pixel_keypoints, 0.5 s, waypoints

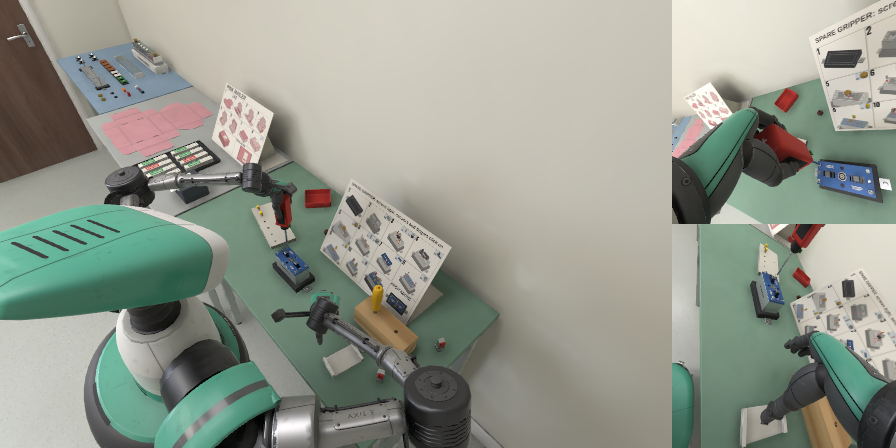R -44 266 1022, 2 71 70, -2 -70 71, 96, tips 15 -12 123, 21 106 124, 4 106 125, -13 107 122, -28 104 102. L -166 -45 1163, 2 72 69, -32 66 -68, 36, tips 16 -21 124, 21 -72 126, 5 -71 126, -13 -62 121, -28 -66 109. Base. Camera 1036, -1 -72 -70

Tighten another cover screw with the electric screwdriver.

R481604500t500500500i500500500m500500500r500500500l500500500 L437430486437483493446472480t505459484i499525491m500515495r500499501l500500500 B500500500
